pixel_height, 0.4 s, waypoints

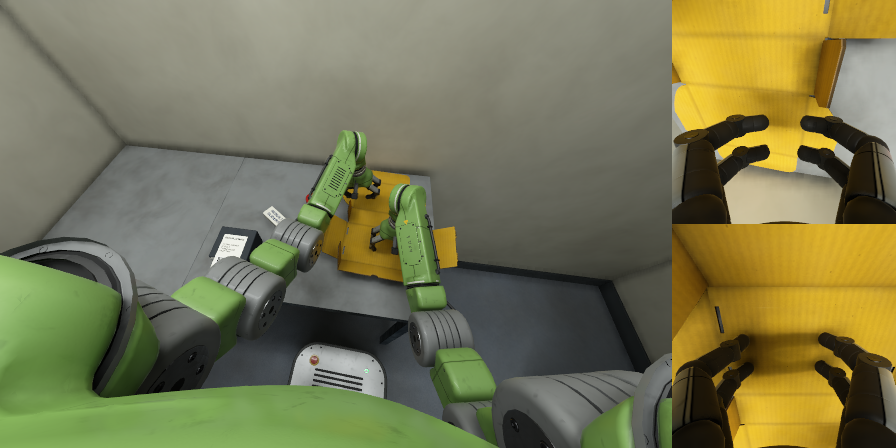R 177 730 370, 0 100 1, -99 0 17, 76, tips 19 -46 147, 18 46 147, -18 45 147, -18 -46 147. L 95 684 558, 22 96 15, -96 18 20, 30, tips 18 23 131, 18 -23 130, -18 -23 130, -18 23 131. Base. Head 10 58. Camera 748, 0 85 53, 100 0 0

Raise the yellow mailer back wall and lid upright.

R387247006498499500484t500500500i500491501m500500500r500508501 L360201028502500500500t500500500i500500500m500499500r500500500 B500500500 E499500
